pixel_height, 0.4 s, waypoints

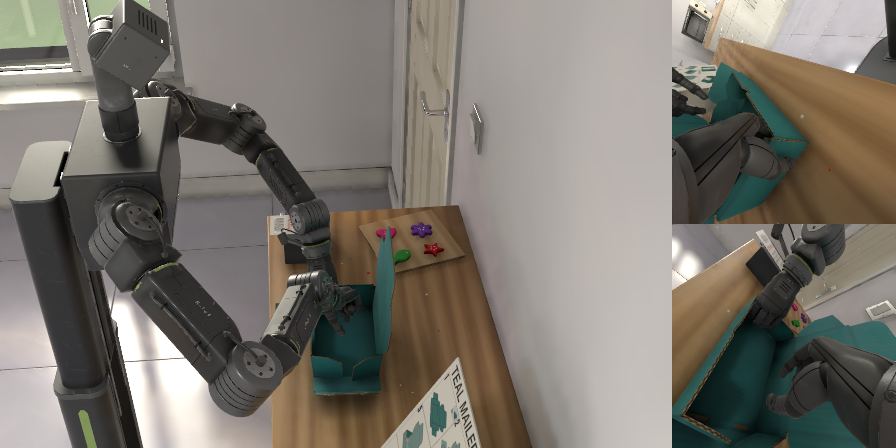R -8 1294 1368, 28 96 -5, 26 -2 96, 15, tips 13 19 104, 13 57 105, 5 36 62, -8 34 55, -18 33 50. L -48 1376 1532, 26 95 19, 3 -20 98, 4, tips 13 -36 104, 18 -53 105, 3 -52 104, -10 -50 100, -23 -54 91. Base. Camera 1397, -1 60 80, 100 2 0

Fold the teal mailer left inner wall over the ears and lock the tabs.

R345341101497475489499t499500500i499503500m500500501r500500500l500500500 L325300020500500500496t503471484i499522490m500503499r500503499l499499500 B500500500
